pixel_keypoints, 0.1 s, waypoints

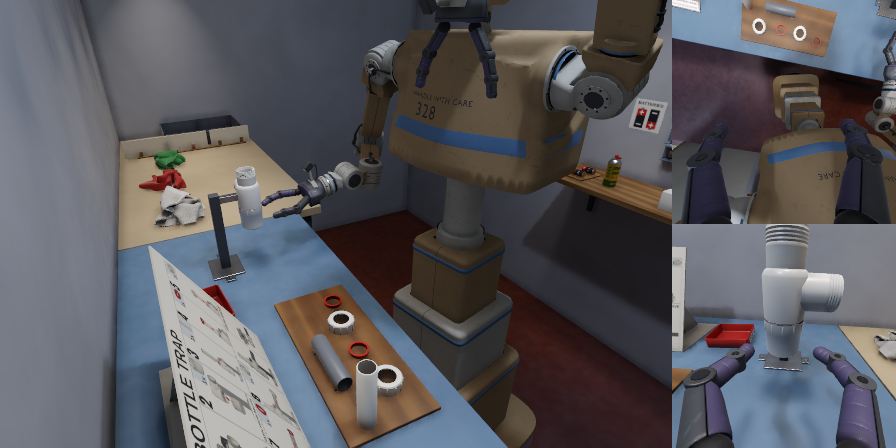R -167 -42 1093, -86 39 -32, -47 -39 79, 69, tips 0 -43 146, 0 43 147. L 201 -238 710, 3 89 46, -61 -35 71, 126, tips 0 75 146, 0 -74 147. Base. Camera 592, -3 -89 -46

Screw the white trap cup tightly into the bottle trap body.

R476450499442483502431467497t500500500i500500500 L623172500584284500653298500 B500499500
